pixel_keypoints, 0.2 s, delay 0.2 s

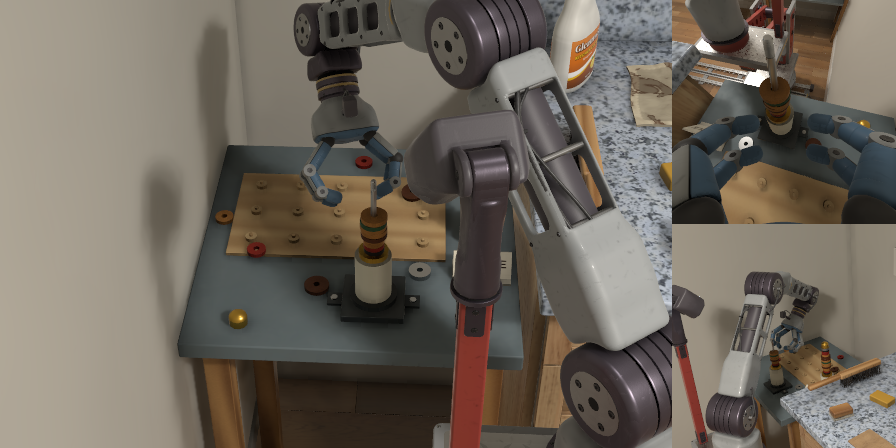R 31 -30 1570, 17 98 -8, -98 16 -15, 47, tips 19 -31 131, 18 31 131, -18 32 131, -18 -31 130. Camera 1118, -2 -77 -64

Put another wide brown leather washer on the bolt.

R465408508515514517478536508t500500500i500500500m500500500r500500500
